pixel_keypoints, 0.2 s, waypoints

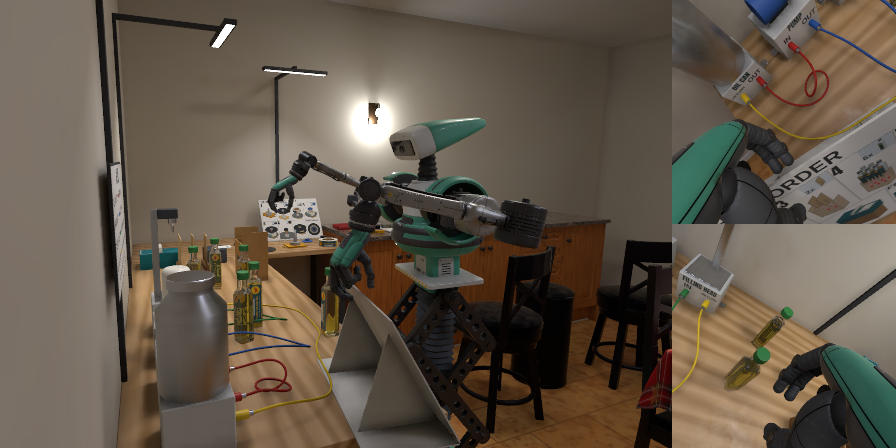R -212 -58 1725, 0 99 14, -98 3 -20, 31, tips 15 24 124, 24 70 125, 6 70 125, -10 40 66, -21 39 60. L 51 144 981, 38 89 24, 89 -43 18, 40, tips 15 -19 124, 24 -75 125, 6 -74 125, -10 -40 66, -21 -39 60. Base. Camera 547, 1 -99 -15

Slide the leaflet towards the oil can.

R445431501453476501437477500t500500500i500500500m500500500r500500500l500500499 L503531504536591504510611503t500501500i500500500m500500500r500500499l500500500 B500500500
